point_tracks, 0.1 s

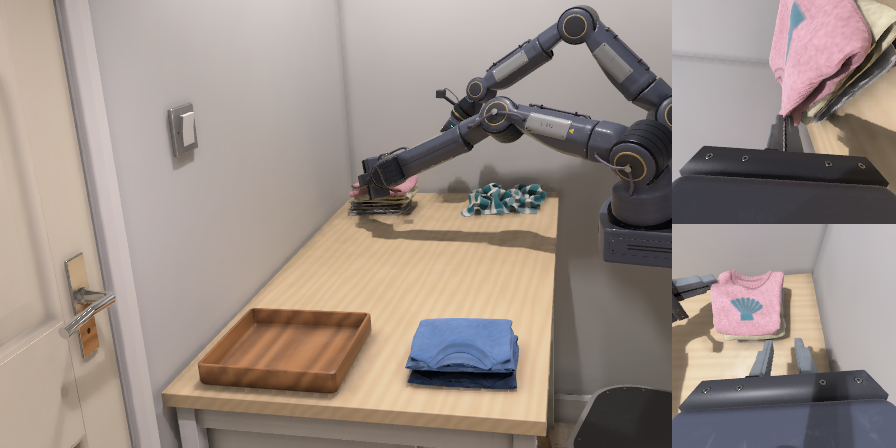R 288 -215 2305, -54 71 45, 28 -34 89, 30. L 81 -115 2231, -29 10 95, 20 98 -4, 2. Base. Camera 634, -8 -96 -28
0: (458.2, 118.0, 2.251)
1: (431.7, 152.0, 2.282)
2: (434.7, 147.5, 2.327)
10: (378.0, 175.9, 2.117)
11: (364.2, 186.3, 2.230)
12: (362.7, 178.6, 2.231)
base: (0.000, 0.000, 0.000)

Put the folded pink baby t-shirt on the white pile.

0: (458.2, 118.1, 2.251)
1: (431.7, 152.0, 2.282)
2: (434.7, 147.5, 2.327)
10: (377.7, 177.0, 2.111)
11: (363.8, 187.2, 2.224)
12: (362.4, 179.8, 2.225)
